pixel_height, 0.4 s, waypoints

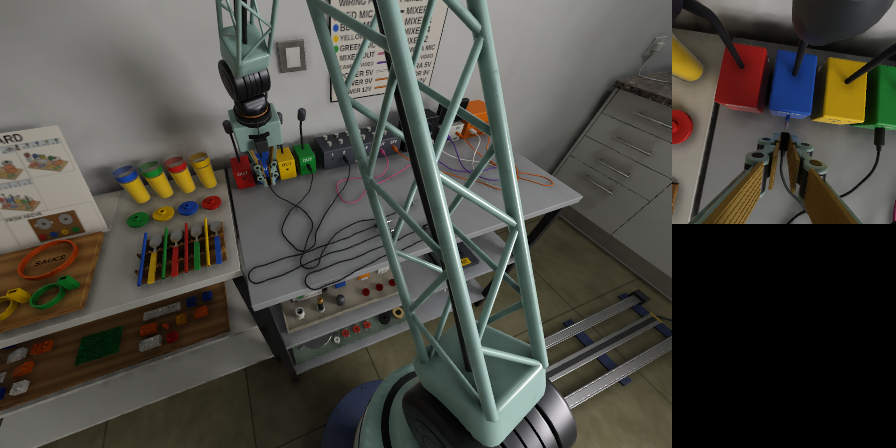R -224 546 706, -7 98 20, 93 -1 36, 12. Base. Head -22 47. Camera 607, 0 74 68, 100 0 0

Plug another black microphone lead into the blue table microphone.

R266174061501500501488 B500500500
